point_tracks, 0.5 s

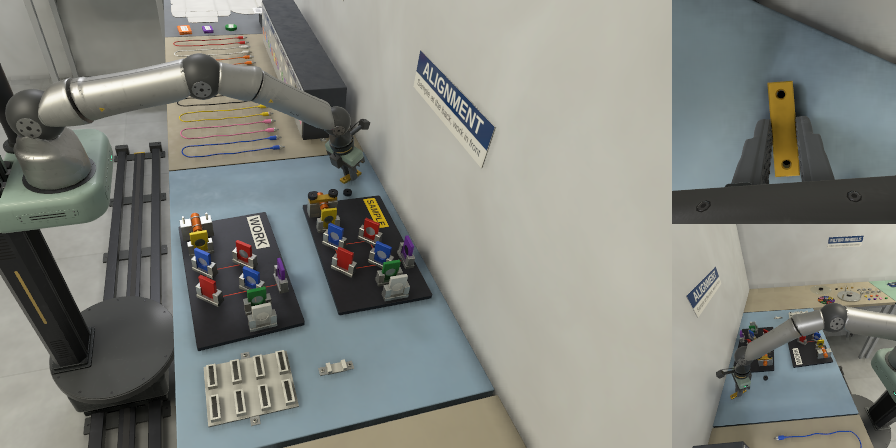R 43 -153 1438, 19 53 82, 70 52 -50, 19. Base. Camera 869, 7 -74 -67
0: (342.2, 146.4, 1.340)
1: (344.7, 169.8, 1.448)
2: (353.8, 175.8, 1.429)
base: (0.000, 0.000, 0.000)

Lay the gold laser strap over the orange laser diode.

0: (334.5, 138.3, 1.309)
1: (341.5, 165.1, 1.411)
2: (345.6, 168.5, 1.399)
